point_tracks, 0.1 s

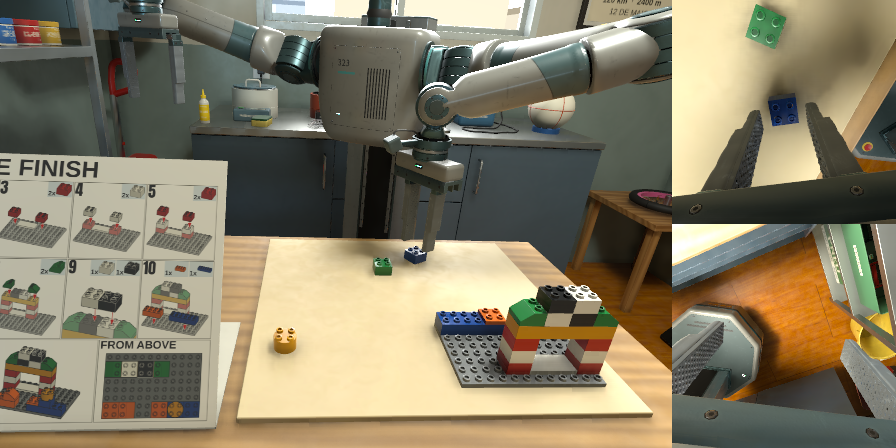R -409 -292 954, -5 92 39, -90 -22 39, 128. L 161 31 830, -5 92 39, -56 -35 75, 47. Base. Camera 399, 5 -92 -39
0: (148.3, 36.3, 0.906)
1: (179.5, 97.4, 0.925)
2: (131.7, 91.0, 0.982)
10: (425.0, 180.2, 0.783)
11: (404.9, 232.3, 0.855)
12: (429.1, 245.2, 0.805)
base: (0.000, 0.000, 0.000)

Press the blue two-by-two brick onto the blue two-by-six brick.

0: (148.2, 36.3, 0.906)
1: (179.5, 97.5, 0.925)
2: (131.6, 91.1, 0.982)
10: (423.2, 192.3, 0.792)
11: (403.5, 242.8, 0.864)
12: (427.3, 256.2, 0.814)
